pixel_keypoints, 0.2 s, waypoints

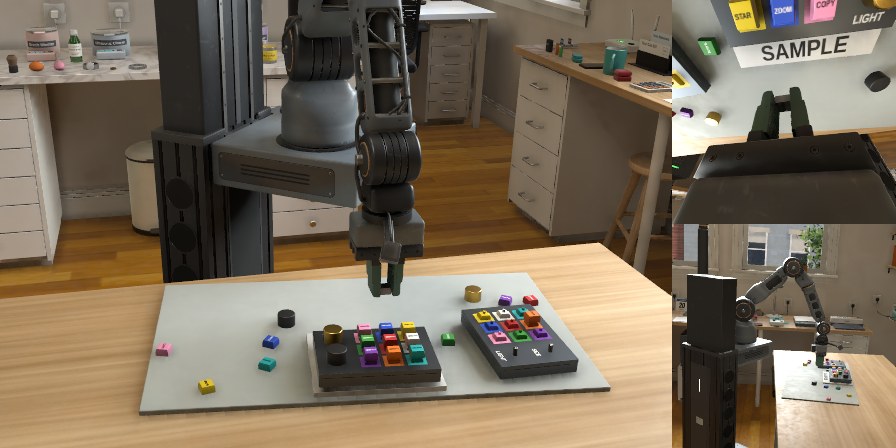R 68 85 1137, -1 92 38, -98 5 -17, 17. Base. Camera 1392, 1 -92 -38

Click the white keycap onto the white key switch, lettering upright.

R595472500597588498583589501 B500500500
